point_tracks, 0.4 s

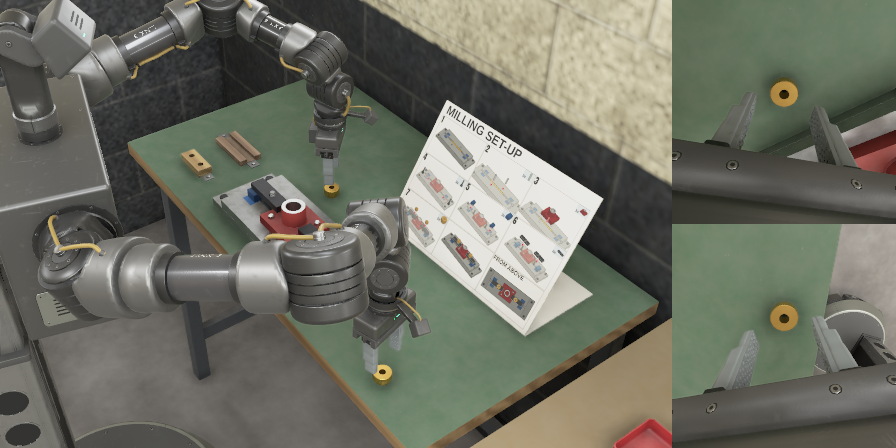R 80 220 1452, 1 77 64, -64 49 -59, 56. L -10 -116 1861, 1 77 64, -16 63 -76, 56. Base. Camera 1163, -1 -77 -64
0: (384.2, 302.4, 1.376)
1: (395.9, 340.1, 1.475)
2: (368.6, 366.4, 1.430)
10: (329.7, 122.6, 1.784)
11: (327.5, 179.9, 1.832)
12: (333.5, 159.4, 1.890)
base: (0.000, 0.000, 0.000)

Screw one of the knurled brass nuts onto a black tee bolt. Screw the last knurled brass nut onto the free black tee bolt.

0: (383.4, 308.4, 1.385)
1: (395.1, 345.5, 1.484)
2: (367.8, 371.8, 1.439)
10: (329.5, 128.3, 1.794)
11: (327.3, 185.1, 1.841)
12: (333.2, 164.5, 1.899)
